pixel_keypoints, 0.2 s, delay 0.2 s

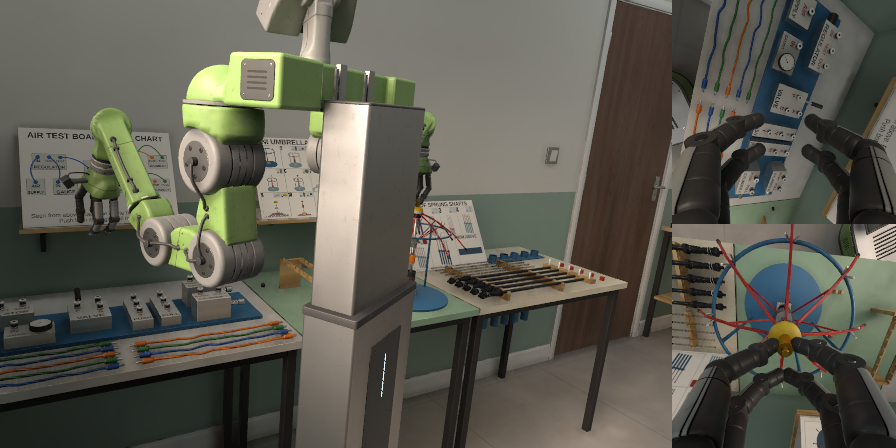R 271 -83 1789, -8 97 22, -80 7 -60, 9, tips 18 -11 146, 18 14 146, -18 4 146, -18 -6 146. L -578 -1 1247, -35 83 43, -68 -55 49, 40, tips 18 28 147, 18 -28 146, -18 -28 147, -18 28 146. Base. Camera 639, 7 -97 -22

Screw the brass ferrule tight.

R585410502584463496579462508t500517492i500475487m500479487r500522487 L267433500253488500265508500t500500500i500500500m500500500r500500500 B500500500
